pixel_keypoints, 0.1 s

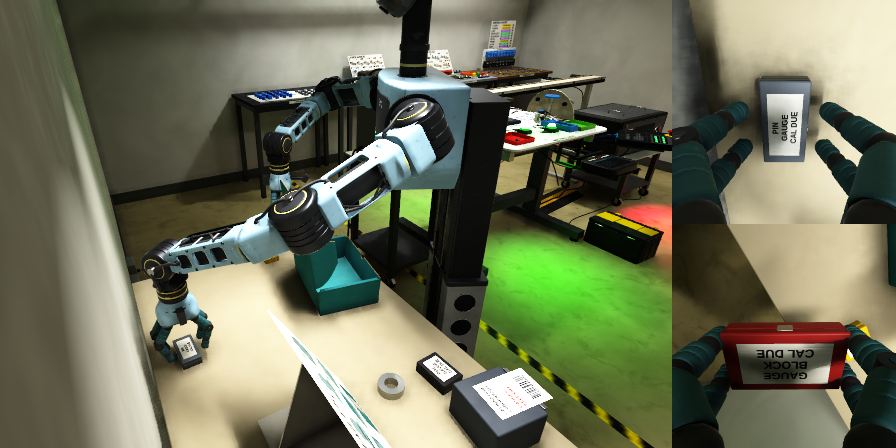R -171 -41 1343, 1 89 46, 2 46 -89, 88, tips 19 -51 131, 19 53 132, -19 53 132, -19 -51 132. L -333 267 928, 1 89 46, 84 -26 48, 57, tips 19 37 131, 19 -37 131, -19 -37 131, -19 37 131. Base. Camera 689, -1 -89 -46

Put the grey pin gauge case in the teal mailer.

R443427500448470495444488505t500538495i500443489m500442488r500556487 L341620507369674508332697504t500500500i500499500m500500500r500501500 B500500500
